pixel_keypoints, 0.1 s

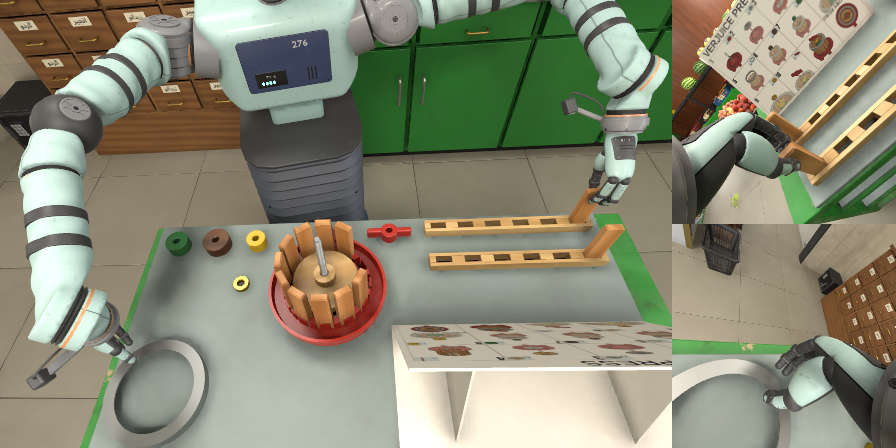R -354 214 660, 28 72 63, -64 -35 69, 31, tips 13 17 105, 20 61 105, 6 61 105. L 472 -54 709, 8 59 80, 2 -81 59, 9, tips 13 -28 105, 20 -50 106, 6 -49 106. Base. Camera 686, -8 -59 -80

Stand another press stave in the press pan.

R242625500296699503289675498t500500500i500500500m500500500 L791380500755448496759460504t500493498i499502499m499503498 B500500500
